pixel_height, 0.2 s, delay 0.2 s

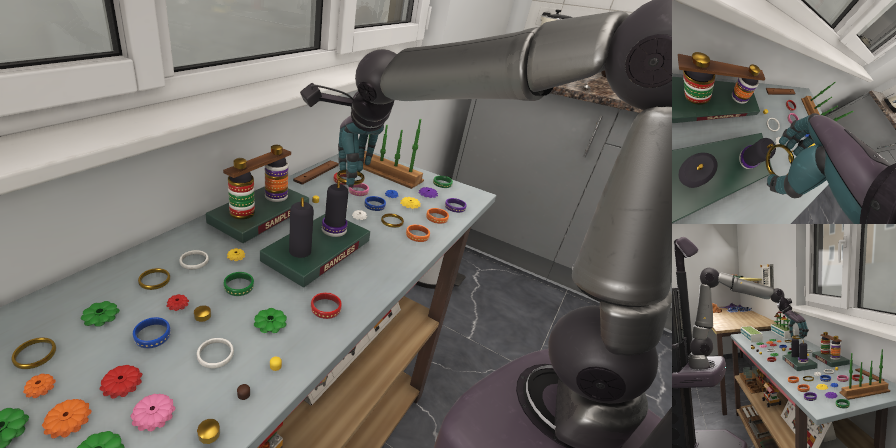R 52 355 765, 0 100 0, -11 0 99, 49, tips 15 12 124, 21 75 125, 4 77 125, -12 71 122, -27 73 110. Base. Camera 536, 4 53 85, 100 -8 0

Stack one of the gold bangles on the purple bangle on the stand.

R336169174500493500485t499504500i500498500m500497500r500499500l500500500 B500500500
